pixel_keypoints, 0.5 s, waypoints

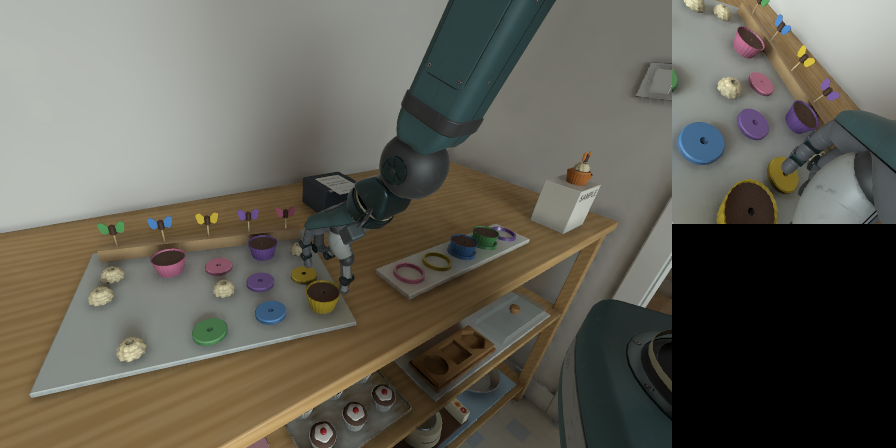R -17 77 534, -7 88 47, -69 -38 61, 46, tips 15 5 125, 15 88 125, 6 43 74. Base. Camera 1213, 7 -88 -47

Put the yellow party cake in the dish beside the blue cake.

R490502535499613536474585528t500499500i500500501m500500500 B500500500
